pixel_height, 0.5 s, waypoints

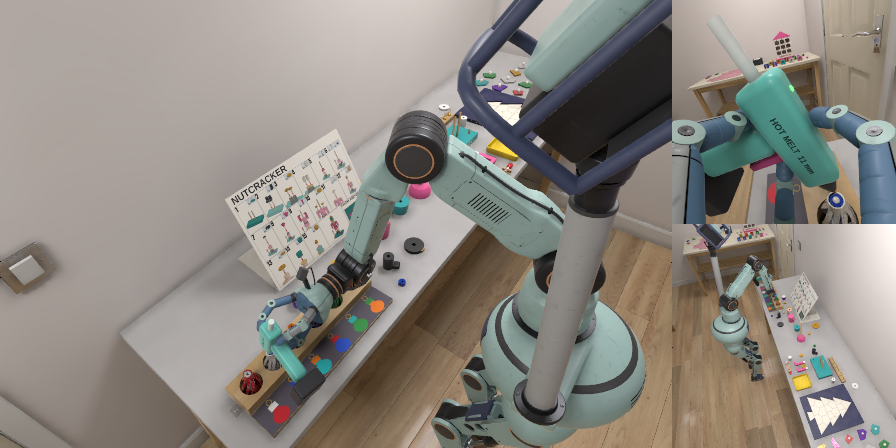R -175 778 467, -69 4 -73, -52 67 53, 55, tips 0 -36 146, 30 17 147, -31 19 146. Base. Camera 970, -4 70 71, 100 6 0

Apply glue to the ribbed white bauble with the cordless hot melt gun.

R238318228530500524488t500505498i494493497m500498500 B500500500
